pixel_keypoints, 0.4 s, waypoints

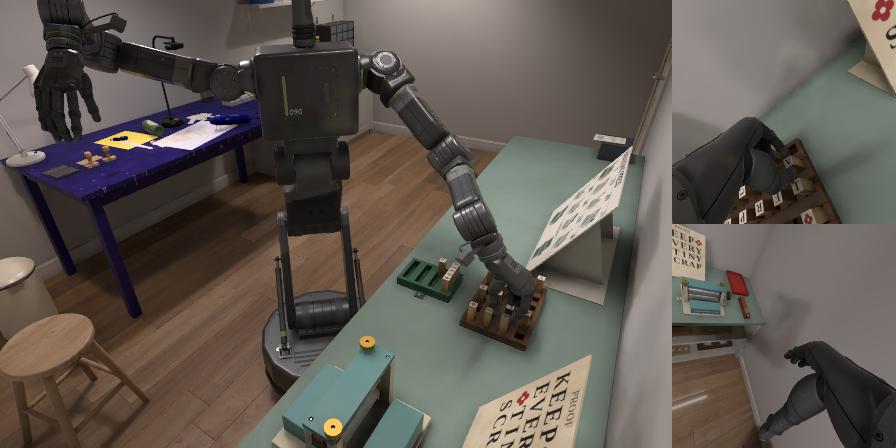R -491 -194 816, 4 85 52, 13 51 -85, 96, tips 15 -12 123, 21 106 124, 4 106 125, -13 107 122, -28 104 102. L 373 195 909, 3 85 52, -82 -28 49, 9, tips 15 -30 124, 15 -64 125, 7 -44 74, -10 -41 65, -21 -39 59. Base. Camera 722, -3 -85 -52

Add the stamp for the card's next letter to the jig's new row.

R228255500 L678573508662635505672640509t500500500i500500500m500500500r500500500l500500500 B500500500
